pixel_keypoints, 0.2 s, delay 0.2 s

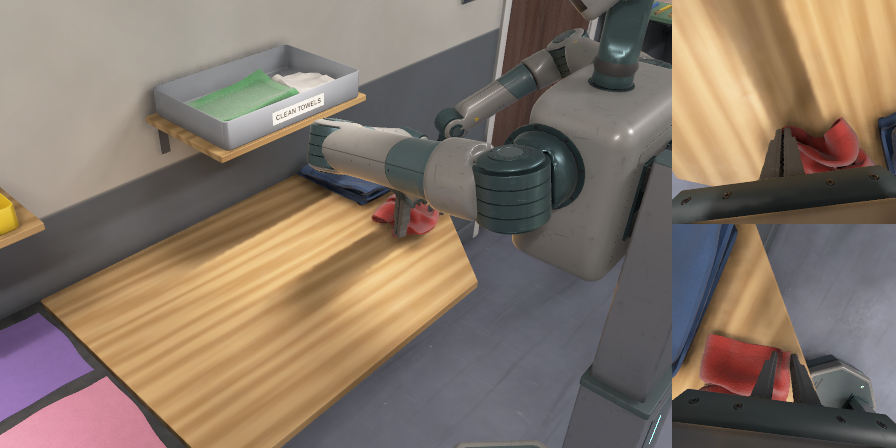R 283 -45 1855, -6 82 58, 91 27 -30, 23. L 167 19 1725, -3 80 60, -52 -52 68, 3. Base. Camera 1015, 0 -83 -56

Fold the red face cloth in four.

R603420503591473502602478503 L567452500561507499564512502 B500500500
